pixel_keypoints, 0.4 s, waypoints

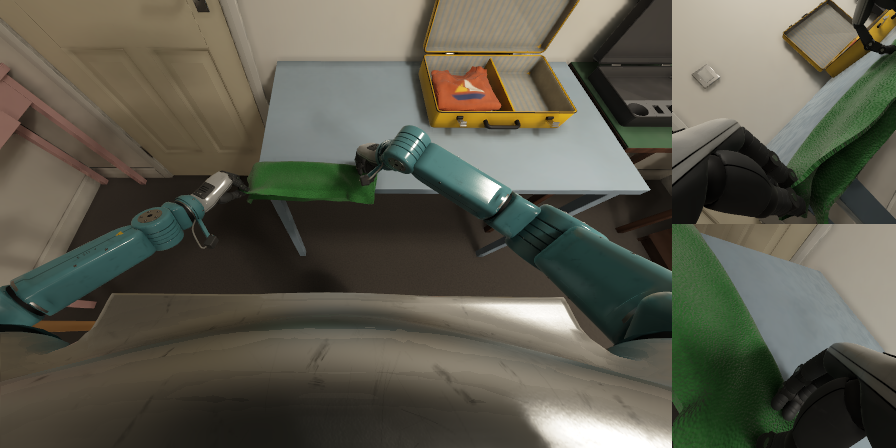R 84 -140 645, 1 43 90, -38 -83 40, 24, tips 15 27 125, 21 66 125, 5 66 125. L -262 -94 625, 22 -7 97, -37 92 15, 0, tips 16 -40 126, 23 -54 127, 4 -48 126. Base. Head 1 66. Camera 553, 0 -41 -91

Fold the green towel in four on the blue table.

R535379508533436503526416509t501500500i500501500m500501501 L375442500406455501409441499t501480493i497514495m501506497
